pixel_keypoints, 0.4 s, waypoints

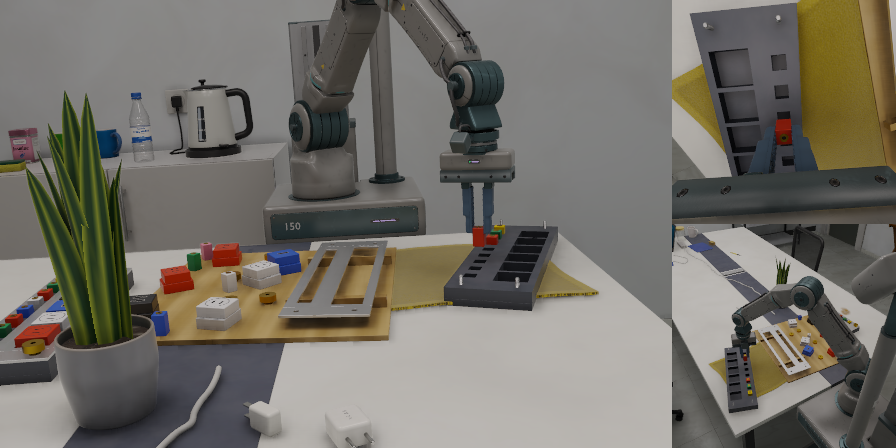R 230 2 1132, 7 97 21, -93 -2 38, 17. Base. Camera 355, -7 -97 -22

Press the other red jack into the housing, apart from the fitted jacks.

R639396502647506505634506499 B500500500
